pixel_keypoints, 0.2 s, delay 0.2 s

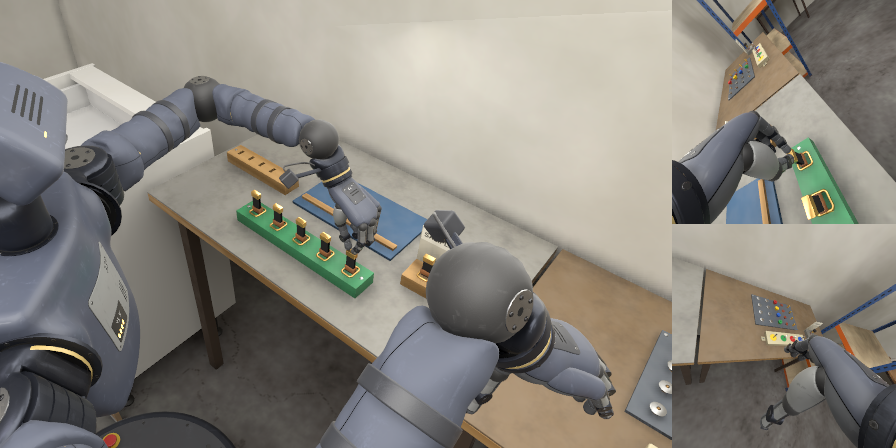R 193 173 525, -3 75 66, 97 -12 19, 96, tips 15 -12 123, 21 106 124, 4 106 125, -13 107 122, -28 104 102. L 32 45 1014, -3 75 66, -76 -44 47, 0, tips 15 -38 123, 17 -55 125, 6 -43 74, -10 -40 65, -21 -39 59. Base. Camera 802, 3 -75 -66

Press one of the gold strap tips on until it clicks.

L517470511511537510518544510t500495498i500505498m500500499r500500500l500500499 B500500500
